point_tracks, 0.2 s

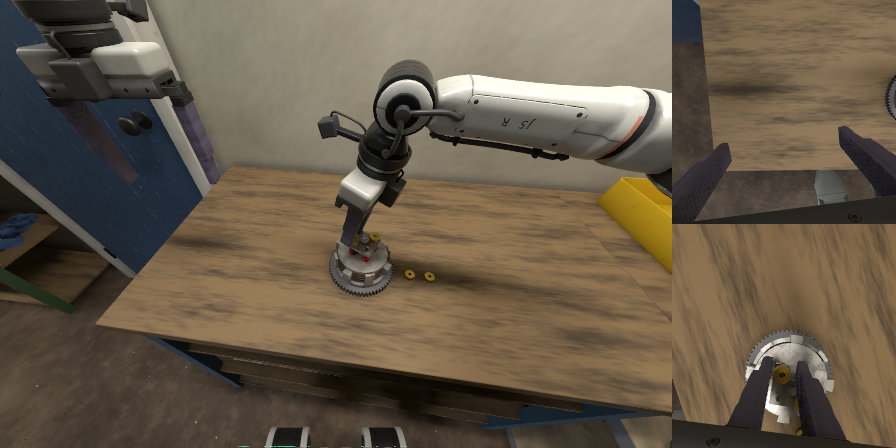R 32 19 448, -17 60 78, 56 -59 58, 28. L -270 -81 364, 0 70 72, 100 0 0, 128. Base. Head 0 46. Camera 456, 0 -70 -72
0: (368.0, 188.9, 0.355)
1: (344.9, 240.0, 0.434)
2: (357.2, 225.1, 0.462)
10: (117.8, 90.6, 0.278)
11: (214.7, 173.2, 0.364)
12: (123.6, 173.4, 0.364)
base: (0.000, 0.000, 0.000)
head: (-0.001, 0.799)

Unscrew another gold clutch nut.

0: (365.9, 189.6, 0.353)
1: (342.1, 239.1, 0.436)
2: (360.4, 225.4, 0.461)
10: (118.3, 90.5, 0.279)
11: (214.9, 173.1, 0.365)
12: (124.0, 173.2, 0.365)
head: (-0.001, 0.796)
